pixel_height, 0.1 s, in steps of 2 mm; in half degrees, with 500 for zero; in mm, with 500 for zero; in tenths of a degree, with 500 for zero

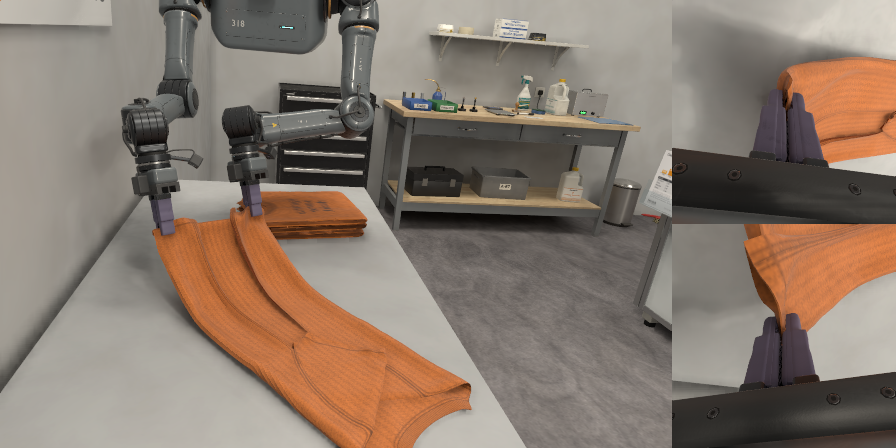R -321 402 981, 21 95 -23, 66 -31 -68, 6. L -161 403 1134, 21 95 -22, 66 -31 -68, 6. Base. Camera 1344, 3 35 94, 100 -8 0

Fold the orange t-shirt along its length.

R165220480500500500499 L253202480500500500501 B500500500
